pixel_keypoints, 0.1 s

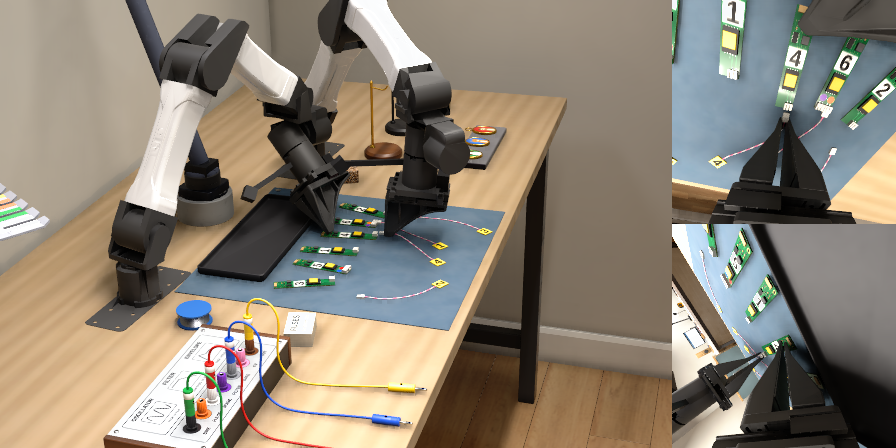R -15 5 1893, 57 81 -13, -50 47 73, 3. L 88 9 1873, -5 90 44, 16 -42 89, 7. Camera 823, -3 -90 -43

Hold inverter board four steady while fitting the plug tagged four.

R450418500494497499486509501 L556408500552502498550510502
